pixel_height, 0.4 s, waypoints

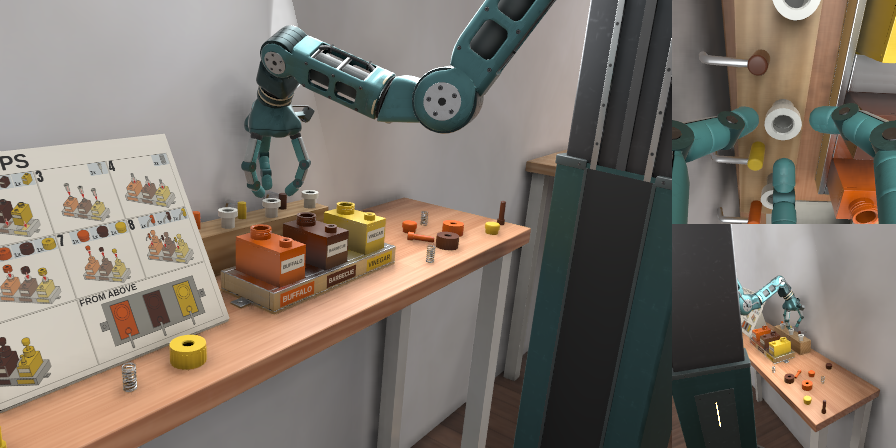R -101 269 1063, 1 100 -1, 38 -1 -92, 44, tips 0 -30 153, 26 15 153, -26 15 152. Base. Camera 397, 1 30 95, 100 -4 0

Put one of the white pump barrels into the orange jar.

R270200100501502500499t500500500i500500500m500500500 B500500500
